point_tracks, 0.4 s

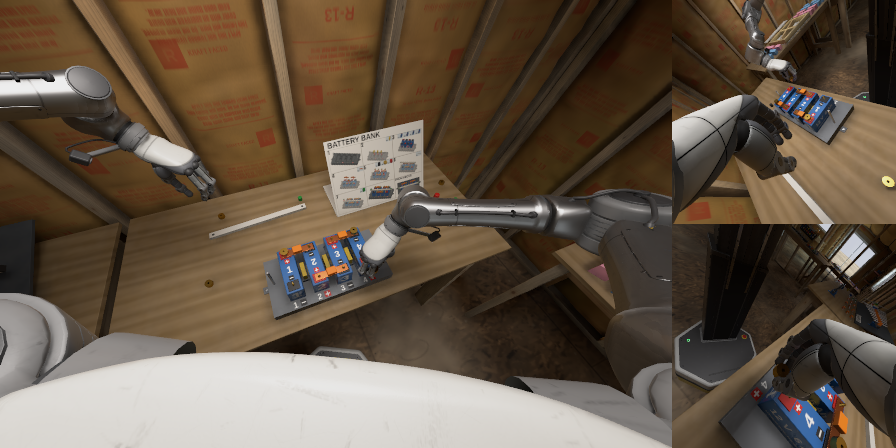R 115 130 666, 0 57 82, -78 52 -35, 18, tips 16 34 134, 26 68 135, 7 69 135, -11 47 60. L -358 -79 575, 1 57 82, -100 -5 4, 28, tips 15 -29 134, 26 -73 136, 7 -72 135, -11 -43 71. Base. Head 5 55. Camera 761, 0 -57 -82
0: (380.2, 247.5, 0.567)
1: (378.1, 263.2, 0.673)
2: (369.0, 270.6, 0.659)
3: (0.016, 0.034, 0.134)
4: (0.026, 0.068, 0.135)
5: (0.007, 0.069, 0.135)
6: (-0.011, 0.047, 0.060)
10: (166.4, 153.5, 0.477)
11: (186.5, 191.7, 0.576)
12: (204.5, 192.6, 0.574)
13: (0.015, -0.029, 0.134)
14: (0.026, -0.073, 0.136)
15: (0.007, -0.072, 0.135)
16: (-0.011, -0.043, 0.071)
base: (0.000, 0.000, 0.000)
head: (0.093, 0.961)

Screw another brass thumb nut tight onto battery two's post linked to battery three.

0: (349.2, 248.3, 0.547)
1: (348.9, 265.1, 0.651)
2: (344.9, 271.2, 0.641)
3: (0.016, 0.044, 0.131)
4: (0.025, 0.062, 0.134)
5: (0.007, 0.065, 0.133)
10: (166.2, 153.6, 0.477)
11: (186.4, 191.8, 0.577)
12: (204.4, 192.6, 0.575)
15: (0.007, -0.073, 0.135)
16: (-0.011, -0.044, 0.071)
head: (0.095, 0.961)
